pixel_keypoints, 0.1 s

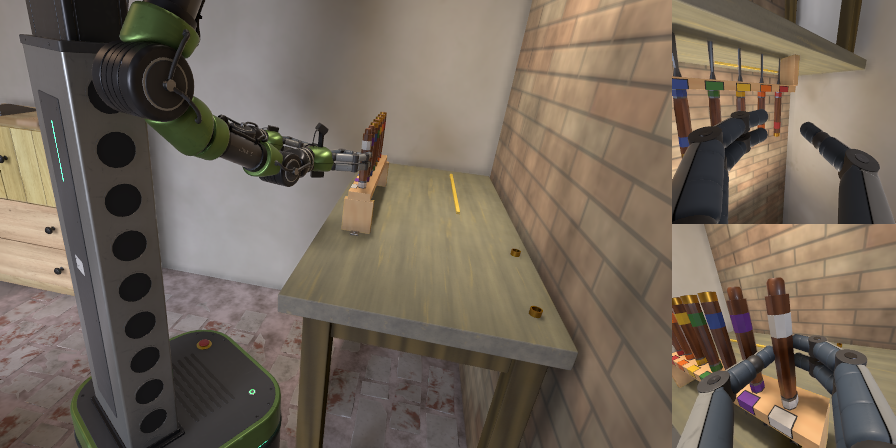R 68 -163 996, 95 -6 31, 30 41 -86, 14, tips 0 -16 144, 12 15 146, -12 15 146. L -90 -238 1243, 89 8 46, -38 -43 82, 35, tips 0 27 146, 12 -26 146, -12 -25 147. Base. Camera 1181, 8 -92 -39

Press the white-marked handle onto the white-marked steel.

R479408503524406498527409510t500526487i500477489m500476489 L433374500467379503474389497t500500500i500500500m500500500 B500500500
